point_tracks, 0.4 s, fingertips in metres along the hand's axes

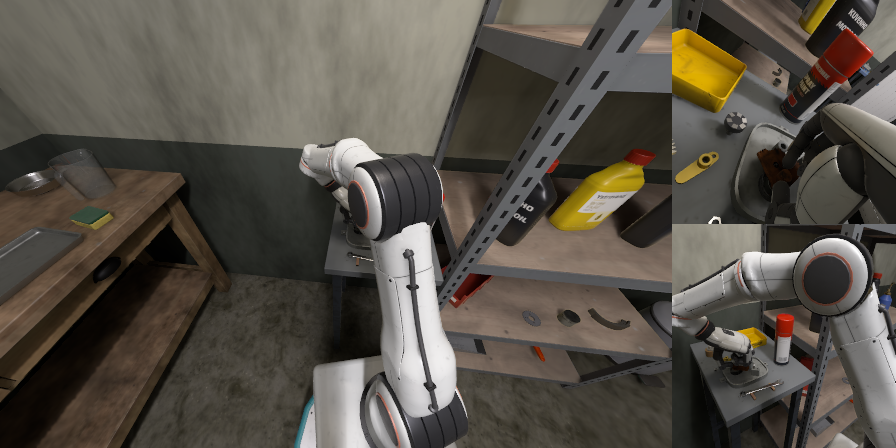R 90 8 816, 6 72 69, 95 16 -25, 9, tips 24 45 154, 25 89 157, 9 61 106, -14 57 94, -31 56 84. Base. Camera 616, 0 -71 -70
0: (360.2, 199.0, 0.733)
1: (355.8, 224.5, 0.820)
2: (363.5, 225.8, 0.813)
3 thumb: (0.024, 0.045, 0.154)
4 index: (0.025, 0.089, 0.157)
5 middle: (0.009, 0.061, 0.106)
6 ring: (-0.014, 0.057, 0.094)
7 little: (-0.031, 0.056, 0.084)
base: (0.000, 0.000, 0.000)

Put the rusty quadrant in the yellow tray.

0: (360.3, 199.1, 0.734)
1: (356.7, 224.7, 0.820)
2: (362.7, 225.7, 0.814)
3 thumb: (0.024, 0.048, 0.155)
4 index: (0.026, 0.083, 0.157)
5 middle: (0.009, 0.062, 0.106)
7 little: (-0.030, 0.056, 0.084)
